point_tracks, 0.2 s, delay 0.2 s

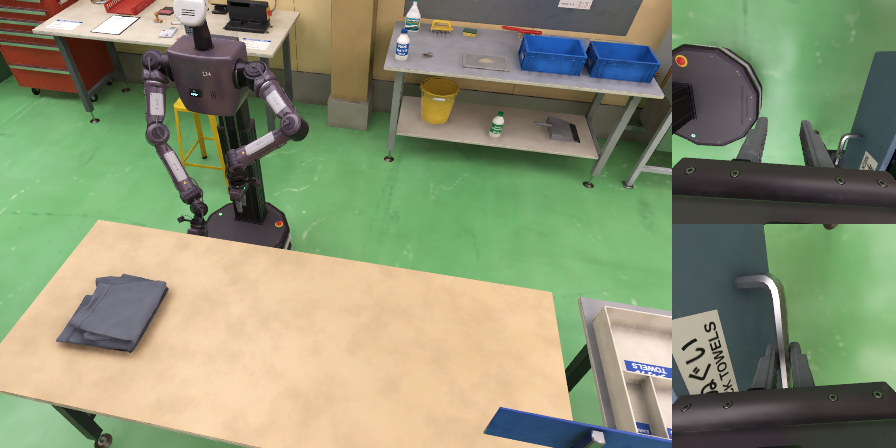R -641 133 2080, -12 97 21, 15 -19 97, 14. L -427 -80 2057, -2 74 68, -20 66 -72, 37. Base. Camera 2217, 1 -70 -72
0: (196.8, 226.6, 2.055)
1: (193.6, 252.8, 2.064)
2: (196.9, 251.0, 2.097)
10: (237.5, 184.4, 1.975)
11: (238.5, 209.4, 2.036)
12: (242.9, 201.4, 2.077)
base: (0.000, 0.000, 0.000)

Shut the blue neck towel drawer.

0: (195.2, 229.2, 2.044)
1: (192.5, 255.3, 2.057)
2: (194.6, 254.2, 2.077)
10: (237.5, 184.5, 1.975)
11: (238.5, 209.5, 2.036)
12: (242.9, 201.5, 2.077)
